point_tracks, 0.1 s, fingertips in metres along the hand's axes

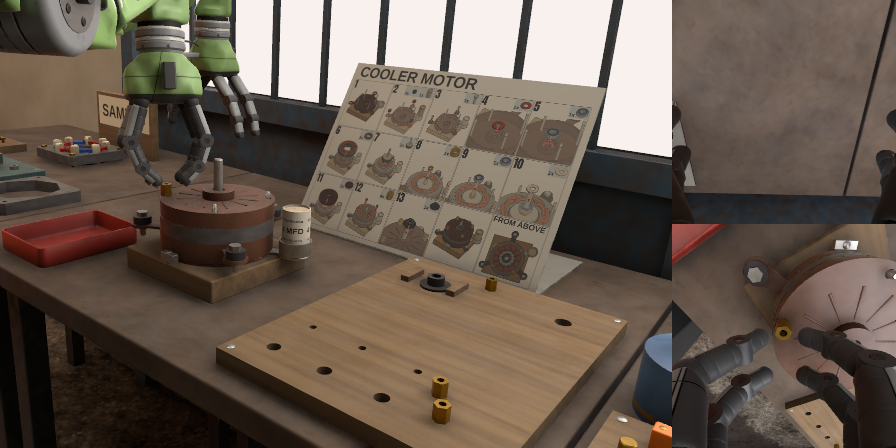R -213 -63 801, 2 99 15, 91 -8 41, 22, tips 18 -19 146, 18 19 146, -18 18 147, -18 -18 147. L -218 -171 1109, -6 95 30, -79 -23 57, 126, tips 19 86 139, 18 -86 139, -18 -86 139, -18 87 139. Base. Camera 307, 6 -95 -30
0: (161.4, 76.6, 0.783)
1: (150.1, 174.1, 0.792)
2: (183.7, 172.5, 0.810)
3 thumb: (0.018, -0.019, 0.146)
4 index: (0.018, 0.019, 0.146)
5 middle: (-0.018, 0.018, 0.147)
6 ring: (-0.018, -0.018, 0.147)
10: (211.2, 55.1, 1.073)
11: (184.3, 119.9, 1.151)
12: (240.3, 131.6, 1.067)
13 thumb: (0.019, 0.086, 0.139)
14 index: (0.018, -0.086, 0.139)
15 middle: (-0.018, -0.086, 0.139)
16 ring: (-0.018, 0.087, 0.139)
base: (0.000, 0.000, 0.000)

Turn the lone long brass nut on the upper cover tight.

0: (159.4, 77.1, 0.782)
1: (158.9, 175.6, 0.790)
2: (185.2, 170.8, 0.822)
4 index: (0.018, 0.019, 0.147)
5 middle: (-0.018, 0.019, 0.147)
13 thumb: (0.019, 0.087, 0.139)
14 index: (0.018, -0.087, 0.139)
15 middle: (-0.018, -0.085, 0.140)
